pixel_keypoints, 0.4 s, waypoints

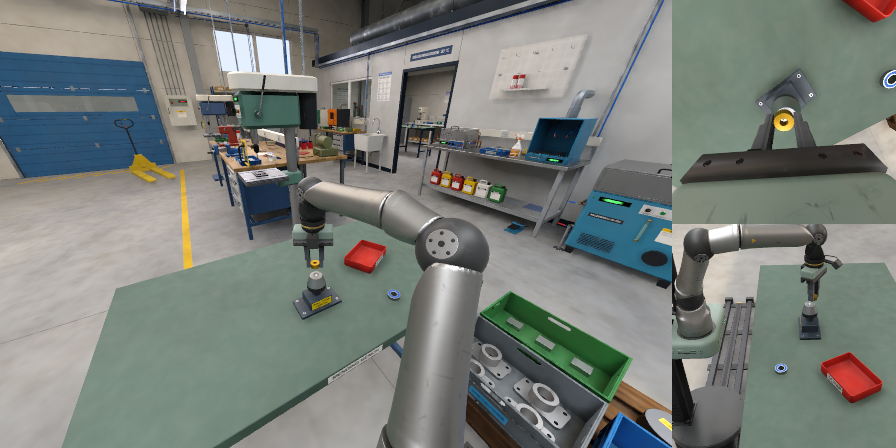R -63 116 698, 0 89 45, 100 0 1, 27. Camera 569, 0 -89 -45

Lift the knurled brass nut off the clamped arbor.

R474510621472556612479556612
